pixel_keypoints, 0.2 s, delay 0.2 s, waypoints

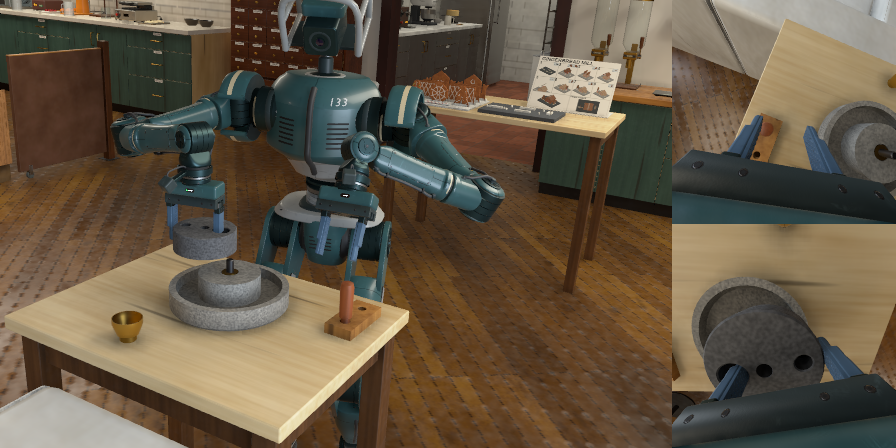R -291 26 1450, -6 94 34, -97 -14 22, 87. L 1 53 1354, -22 97 -13, -93 -17 32, 58. Base. Camera 676, 5 -94 -34

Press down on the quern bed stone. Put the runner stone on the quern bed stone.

R384437503403528496366513510 L521457497488541496529552497 B500500500
